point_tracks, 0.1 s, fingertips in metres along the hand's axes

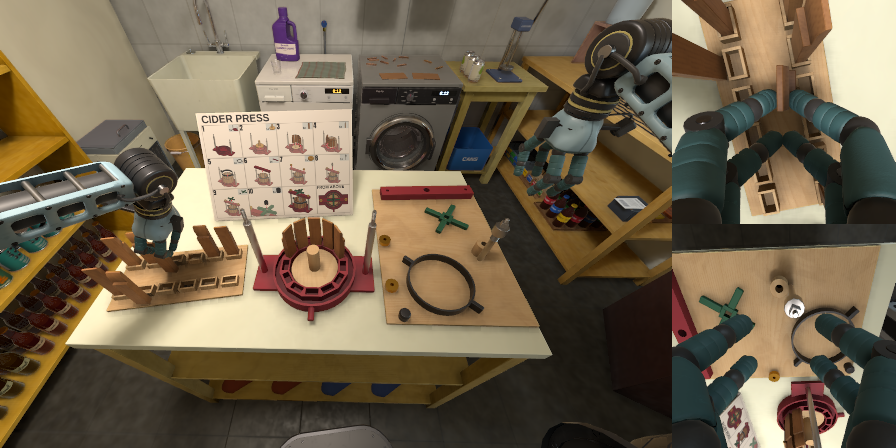R 397 -88 515, -1 68 74, -4 73 -68, 45, tips 19 -30 131, 19 30 131, -19 30 131, -19 -30 131. L -395 52 590, -36 61 71, 7 -74 67, 5, tips 19 10 132, 19 -11 132, -19 -8 131, -19 7 132. Base. Head -6 48. Camera 1426, 0 -67 -74
0: (576.7, 120.1, 0.427)
1: (527.3, 169.0, 0.537)
2: (542.9, 189.2, 0.493)
3 thumb: (0.019, -0.030, 0.131)
4 index: (0.019, 0.030, 0.131)
5 middle: (-0.019, 0.030, 0.131)
6 ring: (-0.019, -0.030, 0.131)
10: (154.3, 212.2, 0.505)
11: (164.3, 241.6, 0.598)
12: (158.5, 250.4, 0.581)
13 thumb: (0.019, 0.010, 0.132)
14 index: (0.019, -0.011, 0.132)
15 middle: (-0.019, -0.008, 0.131)
16 ring: (-0.019, 0.007, 0.132)
base: (0.000, 0.000, 0.000)
head: (-0.109, 0.830)

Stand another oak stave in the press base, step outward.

0: (576.4, 120.1, 0.427)
1: (527.2, 169.0, 0.538)
2: (542.7, 189.1, 0.494)
3 thumb: (0.019, -0.031, 0.131)
10: (154.4, 212.2, 0.506)
11: (163.8, 242.5, 0.597)
12: (159.2, 249.5, 0.584)
13 thumb: (0.019, 0.003, 0.129)
14 index: (0.019, 0.000, 0.127)
15 middle: (-0.019, 0.000, 0.127)
16 ring: (-0.019, -0.002, 0.128)
